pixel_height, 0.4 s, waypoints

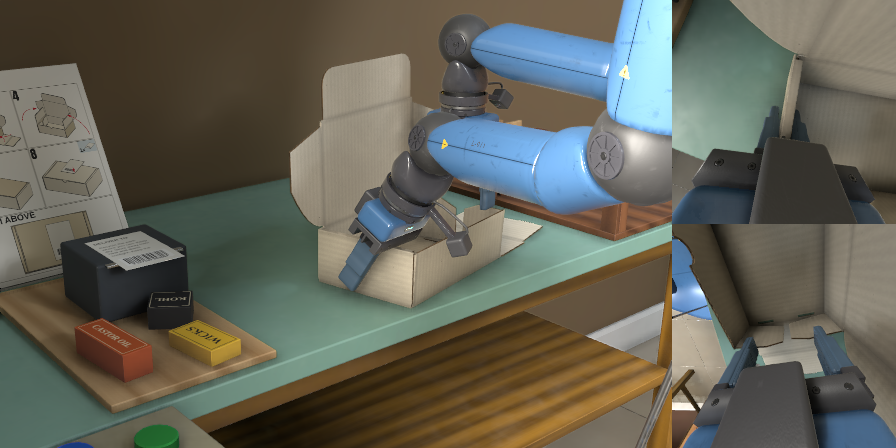R 183 383 1290, 1 100 0, -79 1 61, 81. L 27 442 1117, -44 86 28, 61 6 79, 16. Base. Camera 466, 0 32 95, 100 0 0

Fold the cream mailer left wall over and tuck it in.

R460200073499500500501 L358290004498500501498
